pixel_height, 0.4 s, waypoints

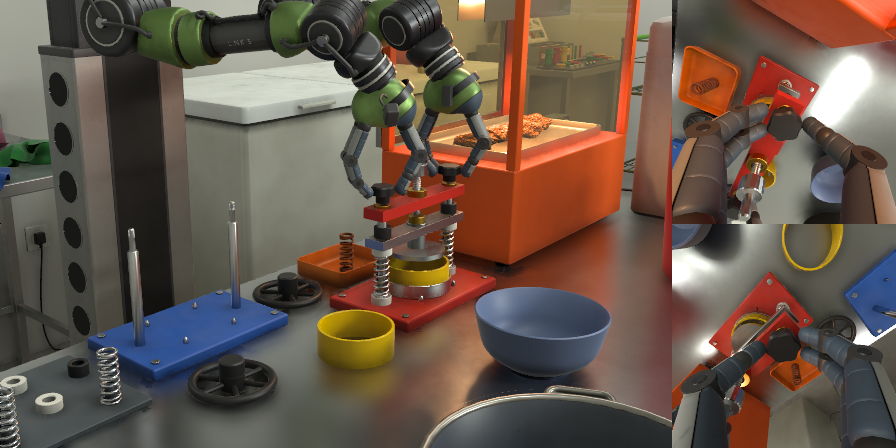R 65 290 1149, -1 100 0, -99 -1 -17, 34, tips 0 -27 145, 12 23 146, -12 24 147. L 178 292 1277, -1 100 1, 94 1 -35, 34, tips 0 28 145, 12 -24 147, -12 -24 147. Base. Camera 488, 0 29 96, 100 0 0

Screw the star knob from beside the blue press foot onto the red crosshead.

R382184198501376500495t500503501i500498500m500497500 L449166196500377499494t500497501i500503500m500503500 B501500500
